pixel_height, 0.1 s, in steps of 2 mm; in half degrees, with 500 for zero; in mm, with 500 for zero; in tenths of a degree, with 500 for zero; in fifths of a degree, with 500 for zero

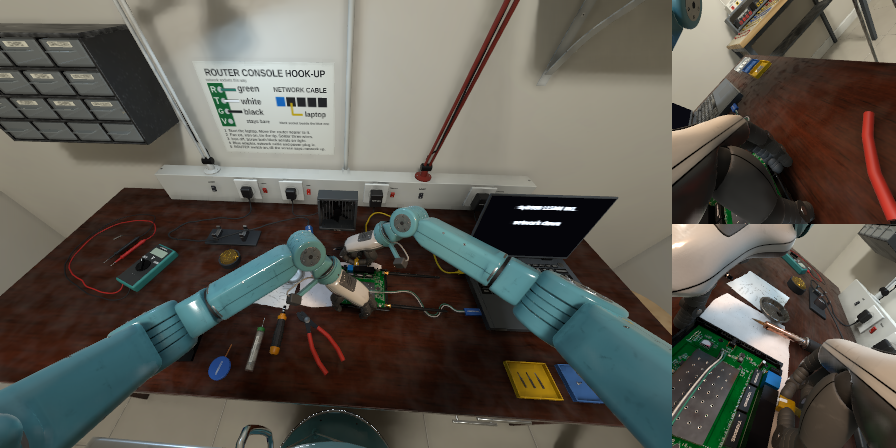R 59 558 363, -2 100 -4, -95 -1 31, 0, tips 11 36 106, 18 57 108, 6 41 64. L 36 559 231, 0 100 -1, -97 0 23, 45, tips 17 -18 125, 21 -77 126, 6 -79 125. Base. Head 3 47. Camera 1324, 0 73 69, 100 0 0

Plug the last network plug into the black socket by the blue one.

R355264381500499499500t509516491i504484489m500500500 L349306383501499500501t493502500i500500500m498502500 B500500500 E499500
